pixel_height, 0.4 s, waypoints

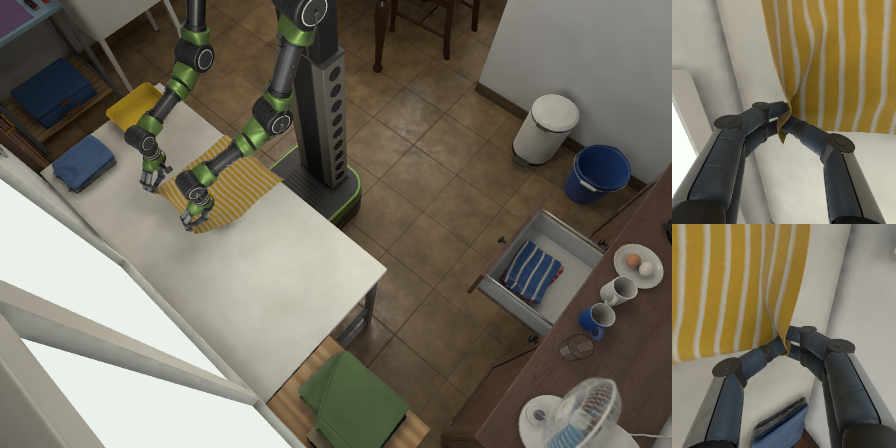R -732 1472 838, -27 81 -52, -38 -59 -71, 0, tips 0 -3 141, 12 5 144, -12 6 145. L -566 1472 682, -50 81 -31, 69 59 43, 0, tips 0 2 140, 12 -5 144, -12 -6 145. Base. Camera 1827, -3 91 42, 100 3 0

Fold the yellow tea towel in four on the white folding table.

R149191352501500500500t500516491i500486493m500485493 L188228351500500498500t500485492i500513493m500516492 B500500500
